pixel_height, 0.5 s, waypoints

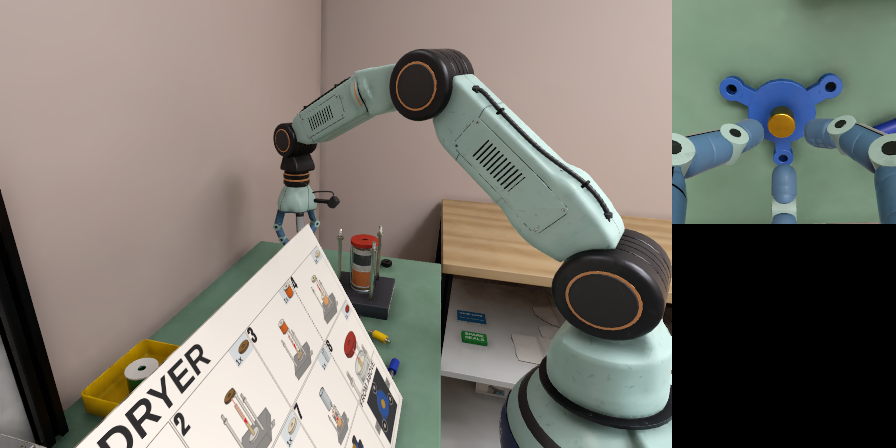R -82 373 862, 2 100 -1, -72 0 -69, 31, tips 0 -24 146, 21 12 146, -20 12 146. Base. Camera 448, 1 35 94, 100 -3 0

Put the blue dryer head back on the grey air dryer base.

R297250057501496501503t500499501i501501501m498501501 B500500500
